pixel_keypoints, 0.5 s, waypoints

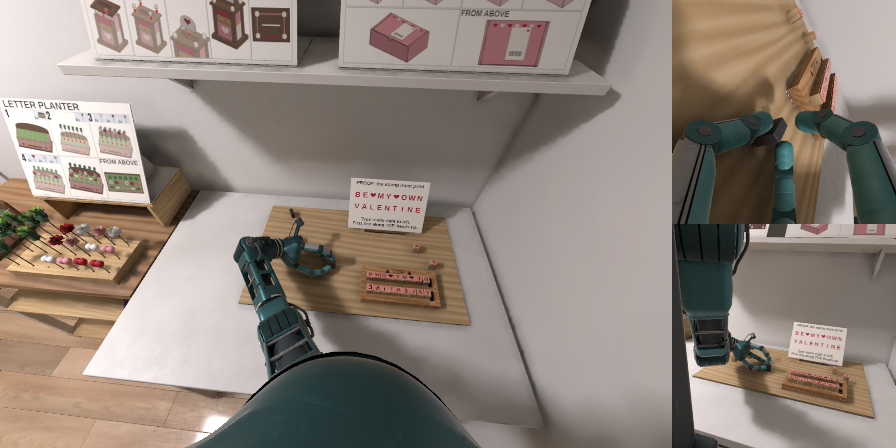R -23 114 791, 93 29 21, 9 37 -92, 24, tips 0 -21 153, 18 10 153, -18 10 153. Base. Camera 724, 0 -64 -76

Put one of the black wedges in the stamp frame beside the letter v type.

R454538500491549495492558505t500506500i500500500m505497500 B500500500
